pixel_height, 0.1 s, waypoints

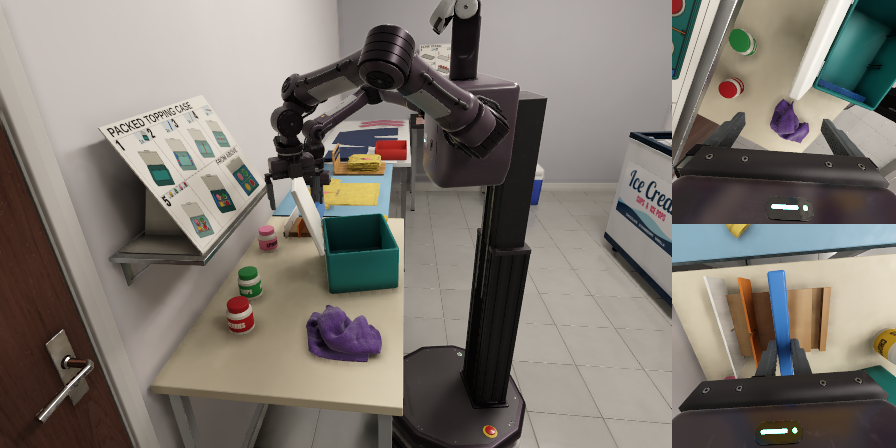R -107 606 1512, 0 100 0, 99 0 -14, 19. L -130 395 992, 0 100 0, 94 0 35, 110. Base. Camera 736, -2 43 90, 100 5 0

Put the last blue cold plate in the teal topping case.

R320192167500481501481 L294200341500501500500 B500500500
